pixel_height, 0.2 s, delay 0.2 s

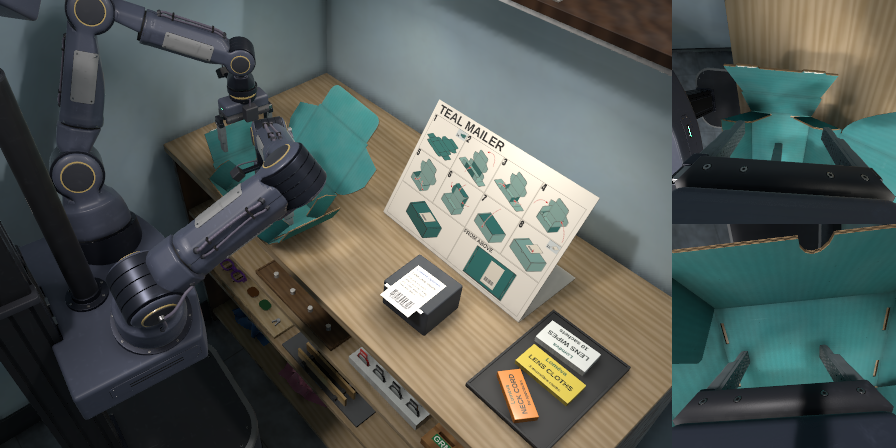R -148 1029 1088, 0 100 0, -55 0 83, 100. L -226 921 1223, -4 100 -2, 83 4 55, 110. Base. Camera 1043, 0 71 71, 100 1 0

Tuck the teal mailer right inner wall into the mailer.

R277211001499500500501 L258142103492500511500 B500500500
